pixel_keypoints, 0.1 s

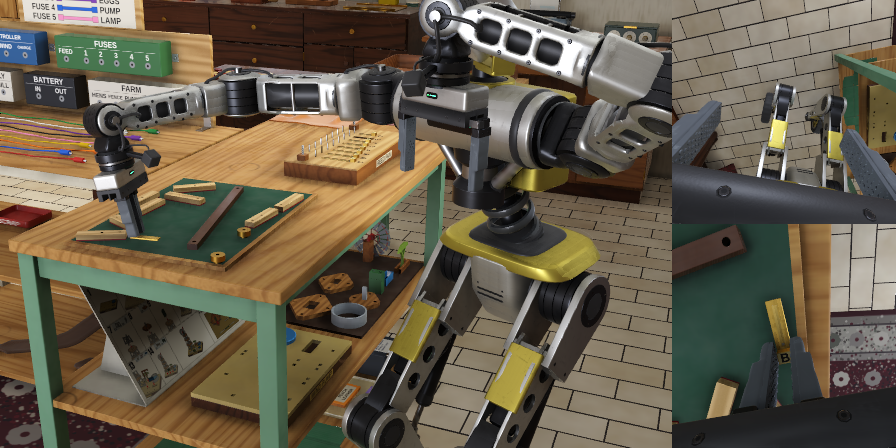R -375 8 1575, 19 93 30, -23 34 -91, 13. L 141 -71 1135, -1 94 35, -68 -26 69, 110. Base. Camera 1371, 1 -94 -35

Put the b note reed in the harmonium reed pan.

R281378489301468486296473493 L607288500
